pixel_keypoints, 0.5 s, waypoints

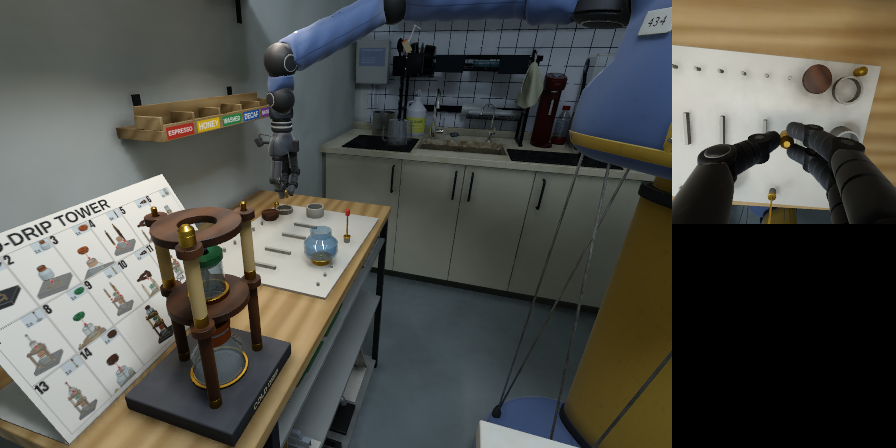R -158 -104 1098, -2 91 41, 32 -38 87, 6, tips 0 -15 176, 15 12 178, -15 15 178. Base. Camera 492, 1 -91 -40

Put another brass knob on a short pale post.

R421367292423441304426438301t500504498i500497499m500496498 B500500500
